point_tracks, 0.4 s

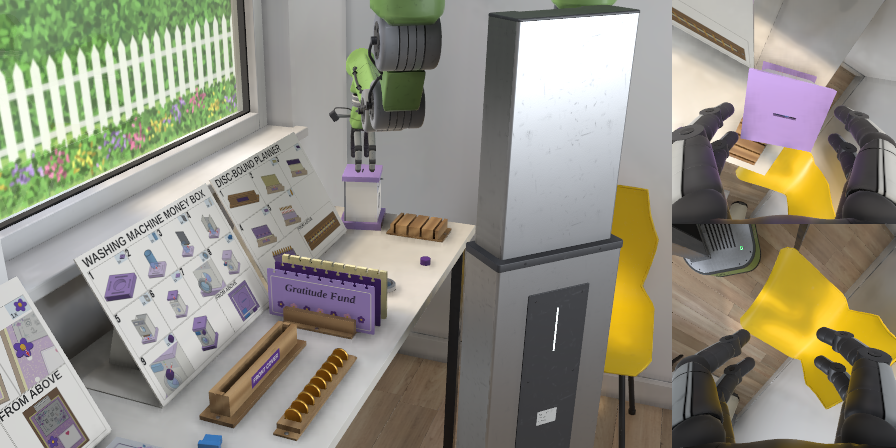R 614 -174 2023, 1 93 37, -25 -36 90, 71, tips 18 -44 147, 18 43 147, -18 44 147, -18 -43 147. L 72 -174 2093, 0 92 38, -8 -38 92, 109, tips 18 63 147, 18 -62 147, -18 -63 147, -18 62 147. Base. Camera 812, -1 -93 -38
0: (574.7, 111.3, 1.978)
1: (579.3, 161.3, 1.982)
2: (561.0, 151.5, 2.064)
3: (0.018, -0.044, 0.147)
4: (0.018, 0.043, 0.147)
5: (-0.018, 0.044, 0.147)
6: (-0.018, -0.043, 0.147)
10: (362.3, 115.2, 2.048)
11: (359.0, 151.5, 2.153)
12: (364.2, 166.0, 2.034)
13: (0.018, 0.063, 0.147)
14: (0.018, -0.062, 0.147)
15: (-0.018, -0.063, 0.147)
16: (-0.018, 0.062, 0.147)
base: (0.000, 0.000, 0.000)

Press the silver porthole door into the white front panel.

0: (574.7, 111.3, 1.978)
1: (579.4, 161.4, 1.981)
2: (561.0, 151.5, 2.064)
4: (0.018, 0.043, 0.146)
6: (-0.018, -0.044, 0.147)
10: (361.7, 106.2, 2.040)
11: (348.1, 146.0, 2.121)
12: (375.1, 154.2, 2.049)
13: (0.018, 0.052, 0.147)
14: (0.018, -0.047, 0.147)
15: (-0.018, -0.045, 0.147)
16: (-0.018, 0.045, 0.147)
base: (0.000, 0.000, -0.001)
